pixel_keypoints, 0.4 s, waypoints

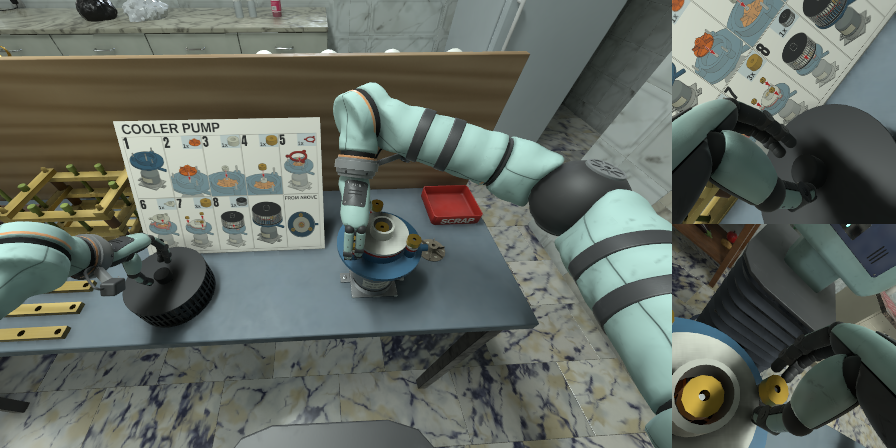R 33 31 467, 0 66 76, -18 74 -64, 34, tips 13 16 105, 20 62 106, 5 62 106. L -344 86 519, 0 65 76, -12 75 -65, 36, tips 13 -15 105, 20 -63 106, 5 -63 105. Base. Head -2 41. Camera 551, 1 -65 -76

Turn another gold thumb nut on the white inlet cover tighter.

R523447501519514488517538515t500512500i500492500m500494500 L283505500t500500500i500500500m500499500
